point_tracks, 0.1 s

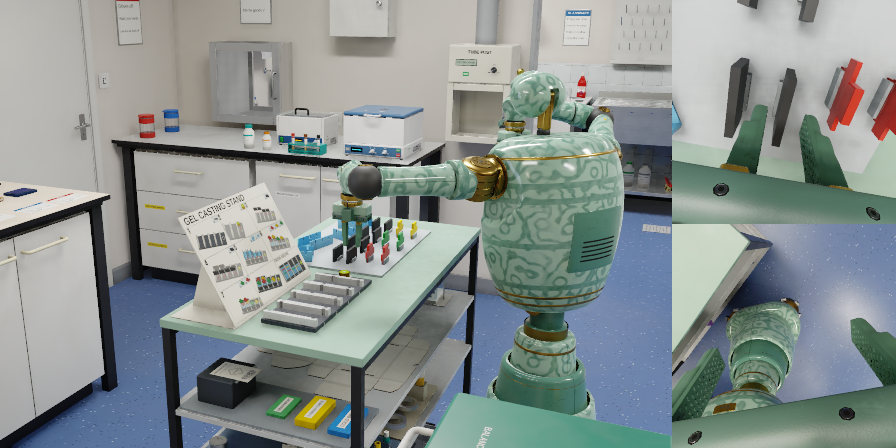R 599 -198 2509, 0 96 28, 86 -14 48, 110. L 48 55 2239, 0 96 28, 91 11 -39, 30. Base. Camera 741, 0 -96 -28
0: (513.5, 129.7, 2.476)
1: (496.7, 166.8, 2.477)
2: (525.3, 162.9, 2.540)
10: (351.1, 203.0, 2.205)
11: (358.5, 242.3, 2.229)
12: (343.4, 240.3, 2.248)
base: (0.000, 0.000, 0.000)

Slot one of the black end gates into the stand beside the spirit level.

0: (513.5, 129.7, 2.476)
1: (496.6, 166.8, 2.477)
2: (525.3, 162.9, 2.540)
10: (351.0, 208.3, 2.210)
11: (358.4, 247.5, 2.234)
12: (343.3, 245.4, 2.253)
